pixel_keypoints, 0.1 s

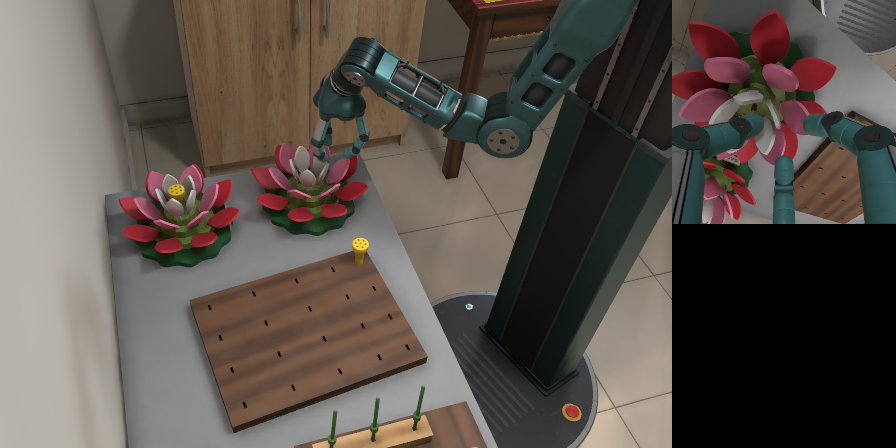R -5 -149 1352, -11 73 67, 37 66 -66, 41, tips 0 -29 152, 25 14 152, -25 15 153. Base. Camera 1057, 3 -68 -74

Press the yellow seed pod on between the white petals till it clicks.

R511333466499395471513427468t500499500i501500500m499501500 B500500500
